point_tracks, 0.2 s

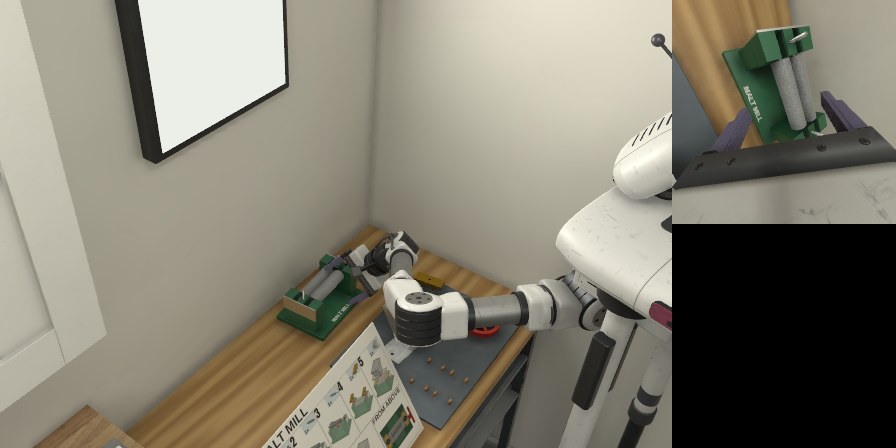R 15 154 1916, -64 43 64, -59 -81 -4, 97. Base. Camera 1432, 1 -79 -62
0: (372.0, 264.3, 1.840)
1: (353.9, 300.9, 1.919)
2: (327.4, 264.3, 1.913)
base: (0.000, 0.000, 0.000)

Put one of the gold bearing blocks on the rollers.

0: (378.2, 264.2, 1.801)
1: (364.1, 304.5, 1.876)
2: (336.8, 267.0, 1.889)
